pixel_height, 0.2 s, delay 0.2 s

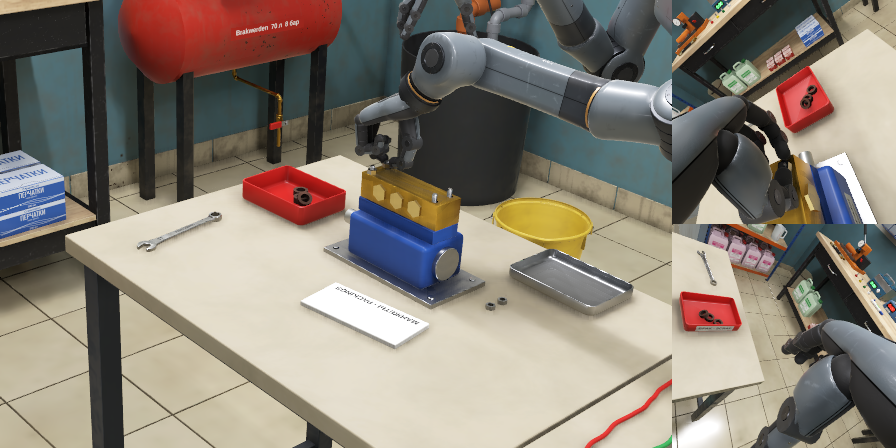R 208 524 1915, 0 100 0, -100 0 3, 96, tips 17 -13 122, 29 106 123, 6 107 125, -18 107 121. L 110 644 1580, 1 100 -1, 81 -1 -59, 2, tips 17 -32 107, 25 -56 109, 6 -44 71, -13 -41 63. Base. Camera 787, 2 43 90, 100 -5 0

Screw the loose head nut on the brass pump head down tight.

R437032263500500500500 L383166142501591499498t500499500i500501500m500500499r500500500 B500500500
